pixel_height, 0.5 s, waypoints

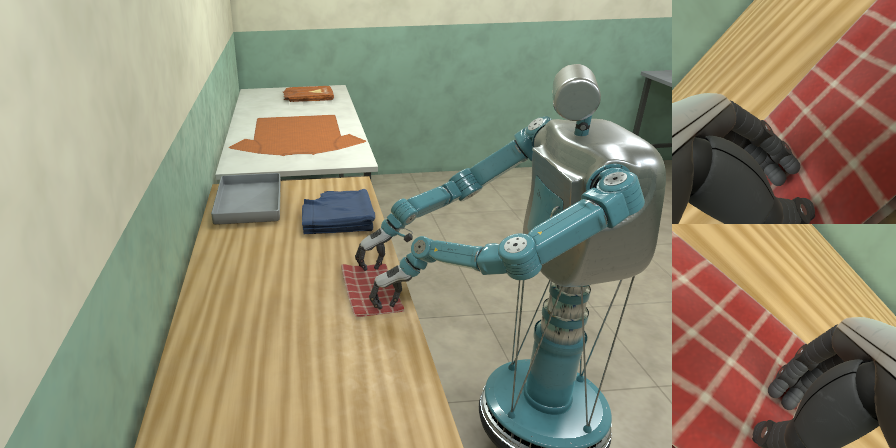R 98 1000 1600, -3 100 0, -100 -3 -8, 22, tips 15 28 125, 21 66 125, 4 66 125. L 132 1001 1387, -3 100 0, 100 3 8, 23, tips 15 -28 124, 21 -66 126, 4 -66 125. Base. Camera 1018, -1 46 89, 100 2 0

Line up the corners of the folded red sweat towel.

R373265017500500500501t500499500m500500500 L387302016500500500499t501500500i500500500m500500500 B500500500
